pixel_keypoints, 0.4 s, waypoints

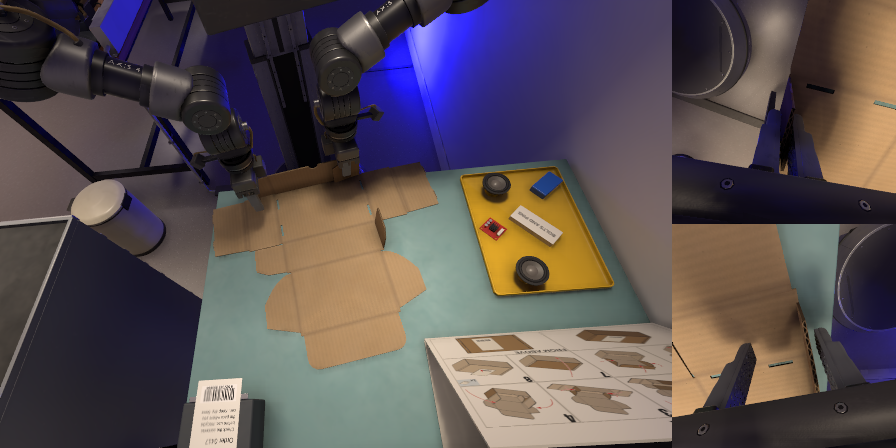R -189 -69 782, 9 48 87, -22 -84 49, 57. L 23 -136 799, 9 49 87, 23 84 -50, 8. Base. Camera 1522, -9 -49 -87

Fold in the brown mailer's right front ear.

R407435463426502468423461469 L505362500510420503508411497 B500500500
